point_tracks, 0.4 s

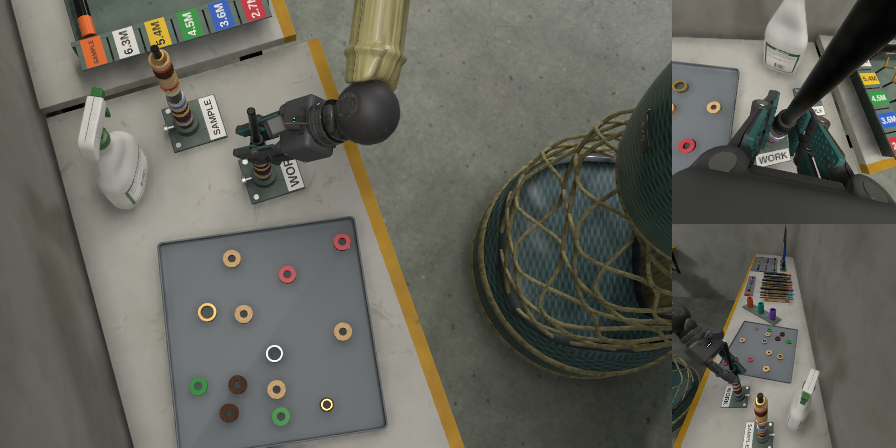R -124 -122 1264, -72 12 68, 8 -97 25, 24. Camera 1371, 2 -24 -97
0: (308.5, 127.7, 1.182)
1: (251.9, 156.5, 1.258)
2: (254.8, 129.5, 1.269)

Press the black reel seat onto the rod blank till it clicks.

0: (308.6, 123.8, 1.169)
1: (252.2, 145.8, 1.248)
2: (253.5, 133.3, 1.253)
